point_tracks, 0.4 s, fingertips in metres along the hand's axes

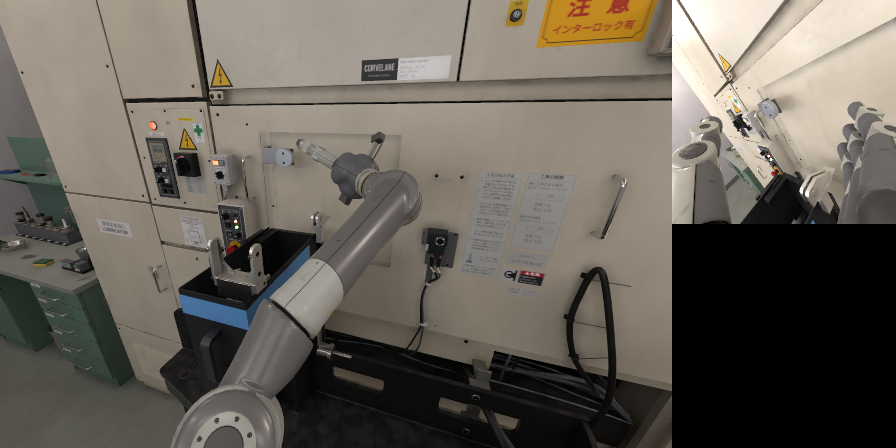R -7 -160 703, -40 -42 81, 77 32 55, 152, tips 0 -92 176, 30 88 179, 0 88 179, -30 88 179. Base. Head 8 22. Camera 1891, 0 -93 -37
0: (353.6, 173.9, 0.605)
1: (304.8, 145.5, 0.656)
2: (356.7, 175.0, 0.750)
3 thumb: (0.000, -0.092, 0.176)
4 index: (0.030, 0.088, 0.179)
5 middle: (0.000, 0.088, 0.179)
6 ring: (-0.030, 0.088, 0.179)
base: (0.000, 0.000, 0.000)
head: (0.141, 0.383)

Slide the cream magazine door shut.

0: (364.9, 176.7, 0.586)
1: (313.6, 147.6, 0.637)
2: (365.9, 177.7, 0.730)
3 thumb: (0.000, -0.093, 0.176)
4 index: (0.030, 0.090, 0.178)
5 middle: (0.000, 0.091, 0.178)
6 ring: (-0.030, 0.090, 0.178)
base: (0.000, 0.000, 0.001)
